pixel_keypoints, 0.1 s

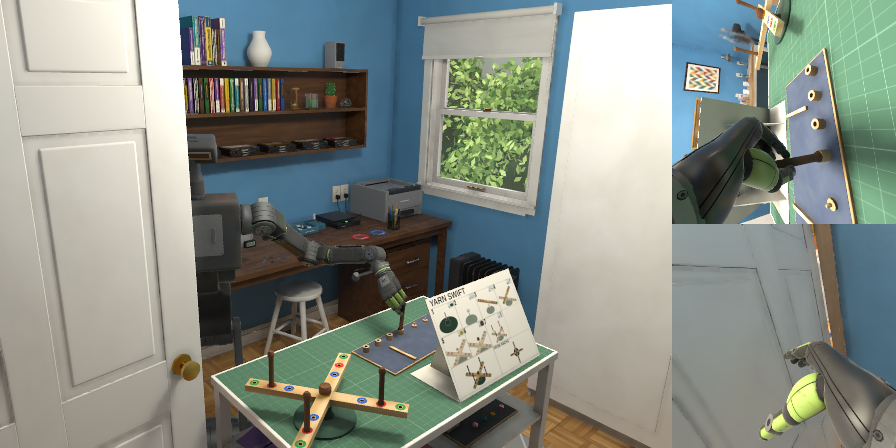R -656 -23 1337, 66 64 -39, -47 -6 -88, 96, tips 15 -12 123, 21 106 124, 4 106 125, -13 107 122, -28 104 102. L 227 305 1825, 59 80 14, 15 -27 95, 3, tips 15 -33 124, 16 -59 126, 6 -44 74, -10 -40 66, -22 -39 60. Base. Camera 886, 1 -96 -27

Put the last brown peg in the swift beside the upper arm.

R224443500265488500224483500 L544588500563627497563629503t502490497i502510496m500500497r500500498l501500498 B500500500
